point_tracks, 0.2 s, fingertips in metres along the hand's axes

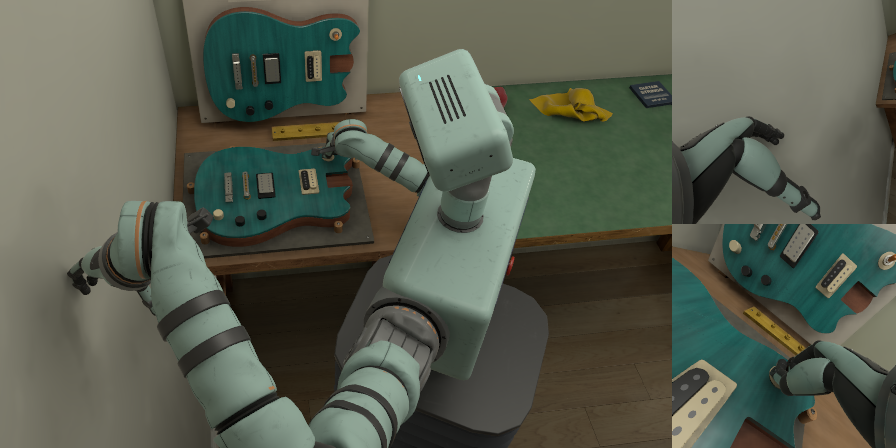R -16 -169 1683, -18 61 77, -8 -79 60, 0, tips 29 55 86, 17 35 53, 4 34 53. L -269 90 808, -2 64 77, 92 31 -24, 81, tips 13 10 103, 18 -89 104, 4 -90 105. Base. Camera 1223, 2 -65 -76
0: (337.1, 125.3, 1.590)
1: (329.1, 161.4, 1.677)
2: (328.6, 155.8, 1.689)
3 thumb: (0.029, 0.055, 0.086)
4 index: (0.017, 0.035, 0.053)
5 middle: (0.004, 0.034, 0.053)
10: (95.3, 234.5, 0.716)
11: (155.3, 308.1, 0.796)
12: (87.7, 281.4, 0.820)
13 thumb: (0.013, 0.010, 0.103)
14 index: (0.018, -0.089, 0.104)
15 middle: (0.004, -0.090, 0.105)
base: (0.000, 0.000, 0.000)

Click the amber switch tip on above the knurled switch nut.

0: (336.9, 125.1, 1.592)
1: (329.2, 161.6, 1.678)
2: (328.6, 156.1, 1.690)
10: (94.7, 233.1, 0.717)
11: (154.8, 306.8, 0.797)
12: (87.3, 280.3, 0.821)
15 middle: (0.003, -0.090, 0.105)
